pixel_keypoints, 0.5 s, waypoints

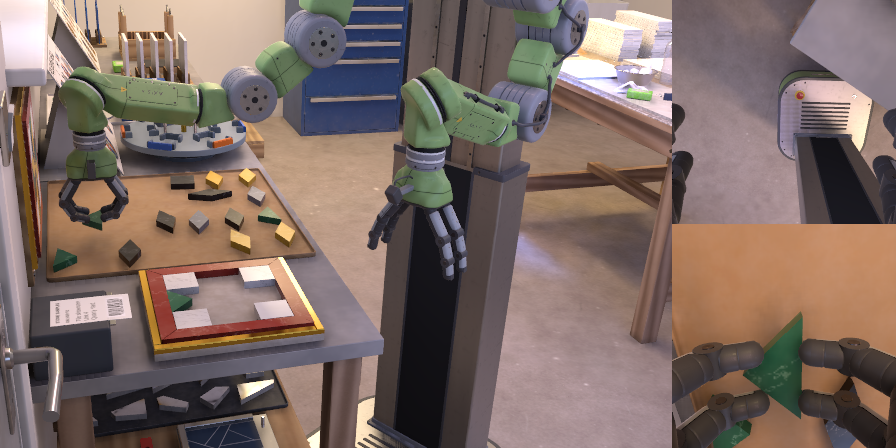R -469 -9 1553, -5 92 40, 96 -7 27, 20, tips 18 -19 130, 18 17 130, -18 16 130, -18 -18 131. L 129 47 1277, -5 92 40, -76 -29 59, 126, tips 18 74 147, 18 -74 147, -18 -74 147, -18 74 147. Base. Camera 682, 5 -92 -40

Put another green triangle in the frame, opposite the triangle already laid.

R301425464298515466311513464t500507497i500489494m500488494r500513493 L586438500543521500618565500 B500500500
